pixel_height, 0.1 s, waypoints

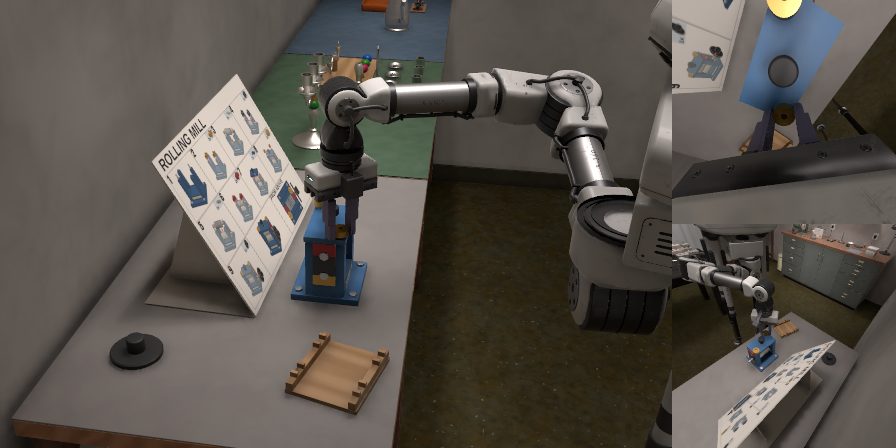R 14 643 1127, 0 100 0, 87 0 50, 28. Base. Camera 788, 1 49 87, 100 -1 0

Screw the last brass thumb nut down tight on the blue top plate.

R338228145500533500472 B500500500
